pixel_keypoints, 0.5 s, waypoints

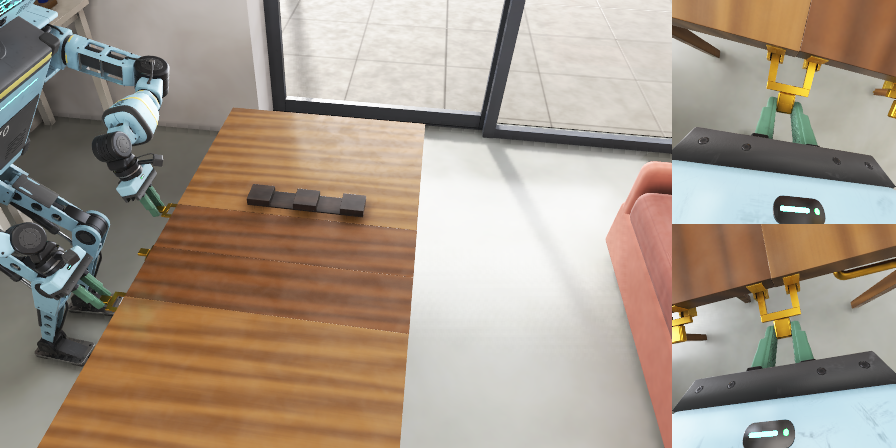R -539 171 1238, 56 66 49, -16 67 -72, 21. L -488 -42 1470, 34 72 60, -16 68 -72, 21. Base. Camera 1691, 0 -73 -68

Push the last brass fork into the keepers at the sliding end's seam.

R234563497278606491274616503 L306426497328480503331472492
